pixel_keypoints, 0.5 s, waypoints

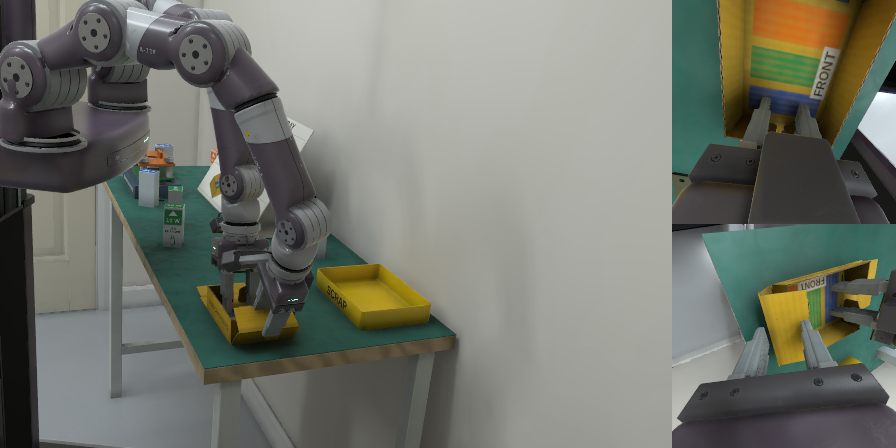R -113 152 1150, -30 68 67, -33 -73 60, 44. L -178 146 1284, -5 98 20, -90 4 -44, 35. Base. Camera 1367, 10 -95 -31

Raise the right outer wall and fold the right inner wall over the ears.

R442557523429645523423617512 L404527502389623501417618501 B501500500
